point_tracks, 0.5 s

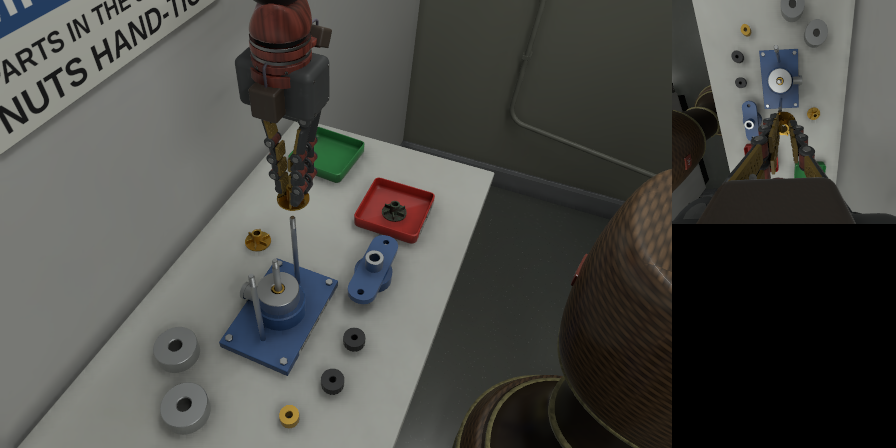R -58 -55 678, -1 68 74, -91 -31 28, 15. Camera 670, 0 -68 -73
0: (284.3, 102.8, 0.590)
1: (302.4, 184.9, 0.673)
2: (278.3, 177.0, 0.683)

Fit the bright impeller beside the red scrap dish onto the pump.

0: (262.7, 164.0, 0.572)
1: (281.9, 240.6, 0.655)
2: (260.6, 232.9, 0.664)
